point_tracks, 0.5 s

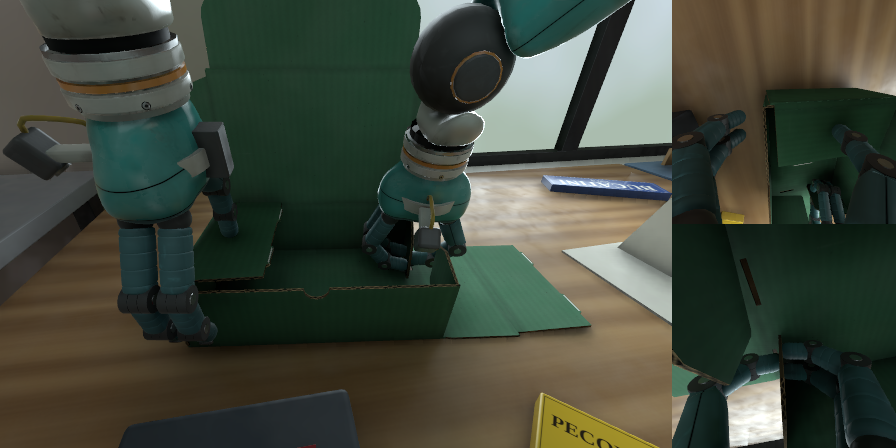R 86 49 391, -2 72 69, -99 -10 7, 0, tips 0 -11 128, 12 5 129, -12 4 129. L -110 42 266, 0 75 66, 0 -66 75, 96, tips 0 63 145, 12 -50 147, -12 -51 147. Base. Head -7 29. Camera 246, 0 -87 -49
0: (424.3, 185.7, 0.308)
1: (411.0, 262.7, 0.390)
2: (395.1, 261.0, 0.391)
3: (0.000, -0.011, 0.128)
4: (0.012, 0.005, 0.129)
5: (-0.012, 0.004, 0.129)
10: (155.4, 144.4, 0.187)
11: (226.1, 227.1, 0.310)
12: (183.3, 334.8, 0.223)
13: (0.000, 0.063, 0.145)
14: (0.012, -0.050, 0.147)
15: (-0.012, -0.051, 0.147)
base: (0.000, 0.000, 0.000)
head: (-0.125, 0.513)

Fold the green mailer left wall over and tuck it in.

0: (423.8, 191.7, 0.309)
1: (410.9, 267.6, 0.391)
2: (395.1, 265.9, 0.393)
3: (0.000, -0.004, 0.125)
4: (0.012, -0.003, 0.126)
5: (-0.012, -0.001, 0.127)
10: (94.8, 141.9, 0.212)
11: (211.4, 238.7, 0.307)
12: (134.7, 288.8, 0.267)
13: (0.000, 0.044, 0.143)
14: (0.012, -0.027, 0.130)
15: (-0.012, -0.028, 0.131)
